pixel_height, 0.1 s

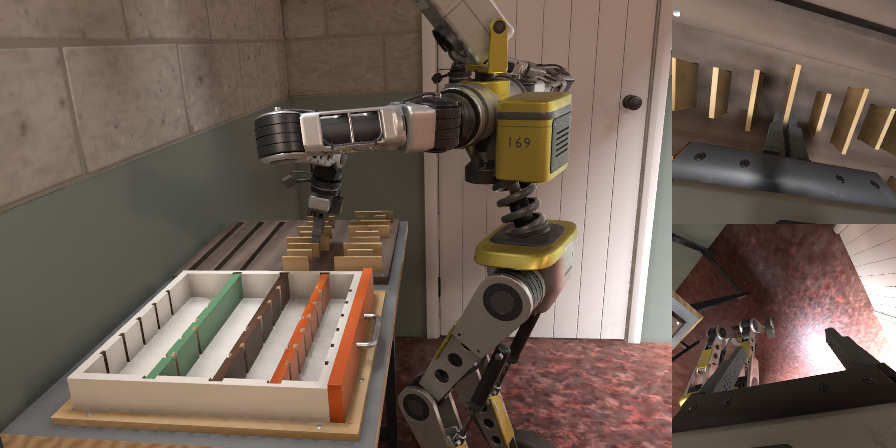R 354 245 1717, 0 100 0, 58 0 82, 110. L -73 431 1266, -22 97 4, 17 0 99, 5. Base. Camera 455, -2 30 95, 100 6 0

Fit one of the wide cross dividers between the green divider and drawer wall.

L315233040500500500495 B500500500
